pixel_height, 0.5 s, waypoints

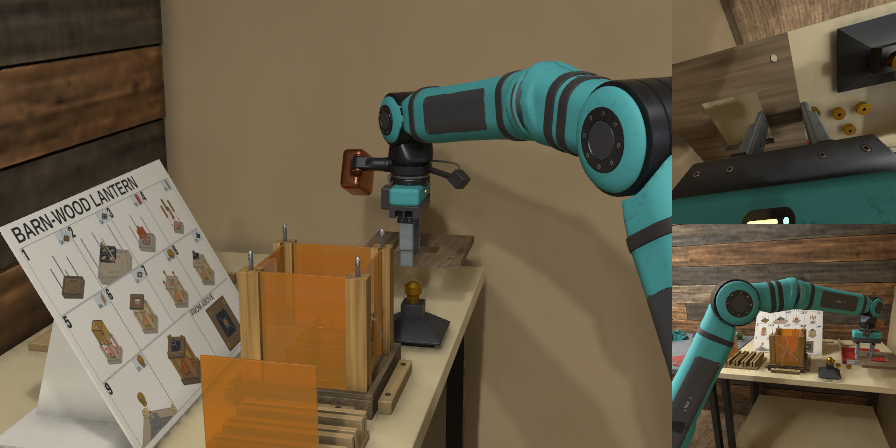R 114 432 1507, 0 100 -1, -26 -1 -97, 45. Camera 518, 0 24 97, 100 2 0

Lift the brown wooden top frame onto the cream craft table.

R416288016501500500485
